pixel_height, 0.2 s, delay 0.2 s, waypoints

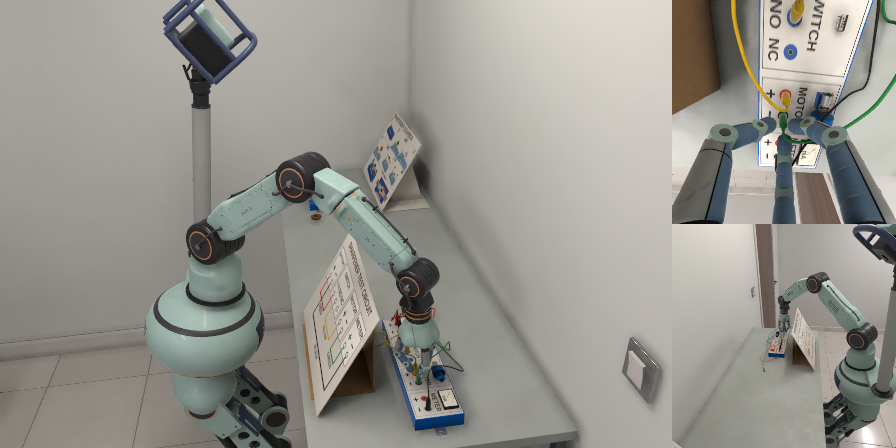R 155 975 1098, 3 100 -1, 96 -3 -28, 15, tips 0 -19 146, 12 7 147, -11 7 148. Base. Camera 1054, -2 47 88, 100 4 0

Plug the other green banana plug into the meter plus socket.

R418365087500500500510t500491501i503501500m496501500 B500501500
